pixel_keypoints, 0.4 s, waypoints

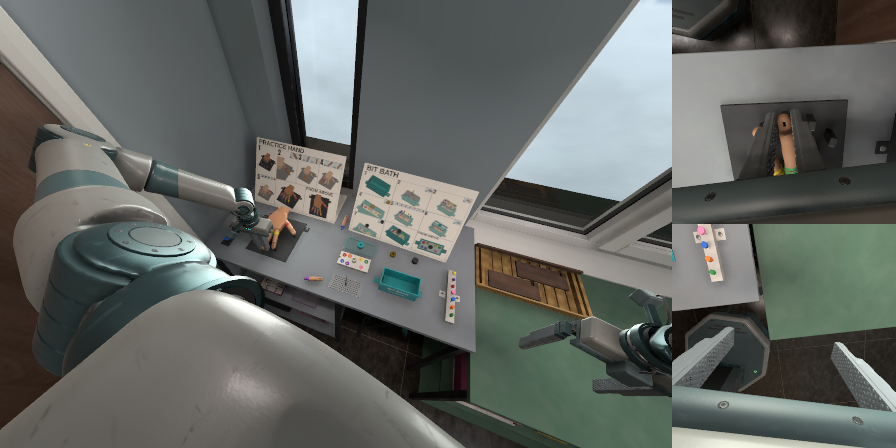R 489 303 487, 1 61 79, 82 45 -36, 128. L -290 91 898, 1 61 79, -97 -19 16, 19. Base. Head 35 52. Camera 815, 0 -61 -79

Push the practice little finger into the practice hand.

R776694500 L410483411417513421426516421 B500500500
